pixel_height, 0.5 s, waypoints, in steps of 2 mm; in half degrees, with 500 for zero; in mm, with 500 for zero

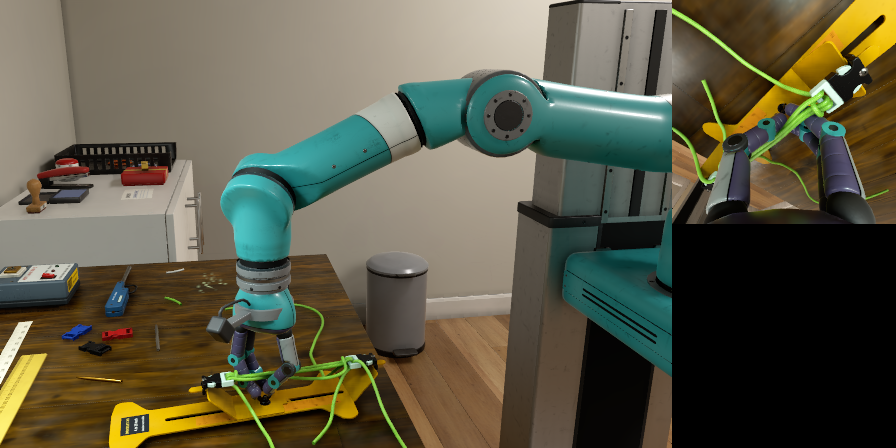R -81 368 635, -1 100 0, -90 -1 44, 0, tips 0 -4 119, 10 8 123, -10 7 122. Camera 1149, 0 26 96, 100 0 0

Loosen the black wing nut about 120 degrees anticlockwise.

R265387389500498500519t500484503i500511500m500512501
